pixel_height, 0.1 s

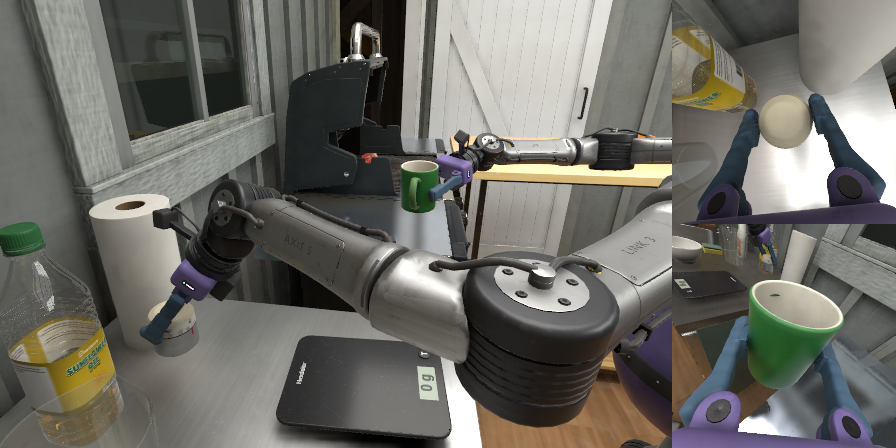R 178 275 841, -83 25 -51, -53 -3 85, 77. L -241 331 468, -63 77 11, 14 -3 99, 60. Camera 436, -1 39 92, 100 2 0

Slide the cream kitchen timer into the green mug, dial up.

R419185165513500492490 L199291129510506499491
